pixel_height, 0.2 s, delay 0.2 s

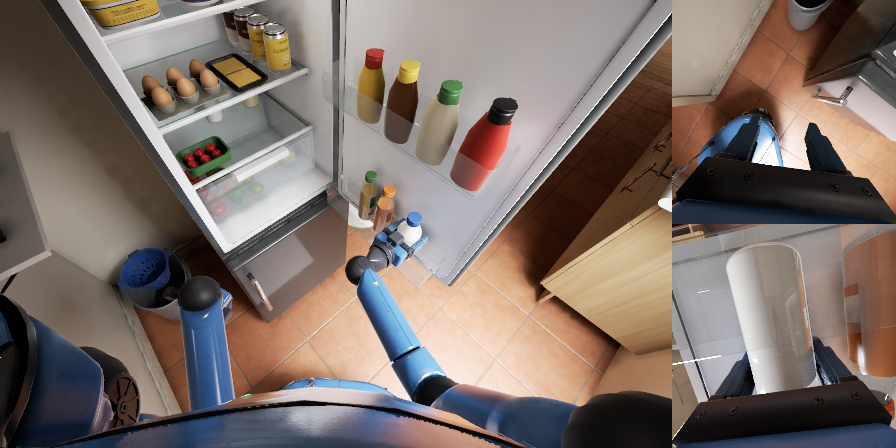R 223 699 456, 73 21 65, -67 0 75, 72. L -314 761 228, -20 98 10, 43 0 90, 62. Camera 801, 0 82 57, 100 0 0

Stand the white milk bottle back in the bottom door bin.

R411232100500500500520 L217316040
